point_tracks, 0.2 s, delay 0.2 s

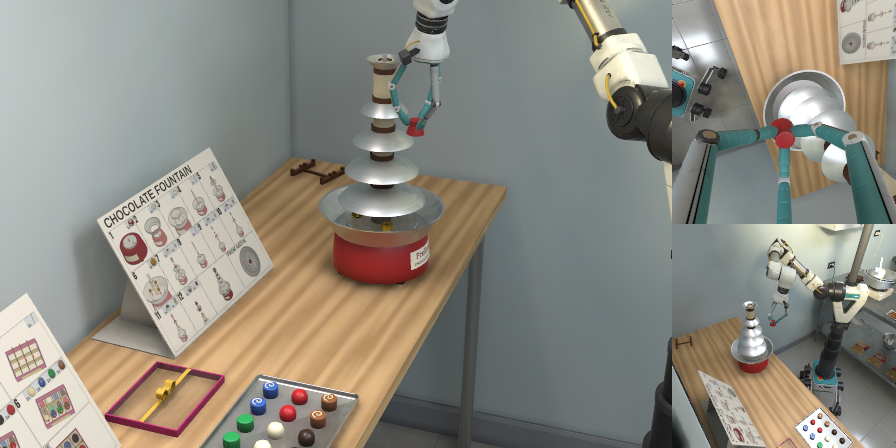R 160 -205 2125, -9 81 58, -40 -56 72, 19, tips 0 -15 198, 14 8 199, -14 9 199. Base. Camera 1078, 0 -91 -42
0: (423.5, 66.2, 2.055)
1: (419.7, 124.9, 2.111)
2: (410.8, 115.2, 2.139)
3: (0.000, -0.015, 0.198)
4: (0.014, 0.008, 0.199)
5: (-0.014, 0.009, 0.199)
base: (0.000, 0.000, 0.000)

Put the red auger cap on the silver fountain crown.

0: (415.7, 4.0, 2.037)
1: (411.2, 63.5, 2.097)
2: (405.9, 58.2, 2.115)
3: (0.000, 0.002, 0.192)
4: (-0.012, -0.007, 0.187)
5: (0.012, -0.005, 0.188)
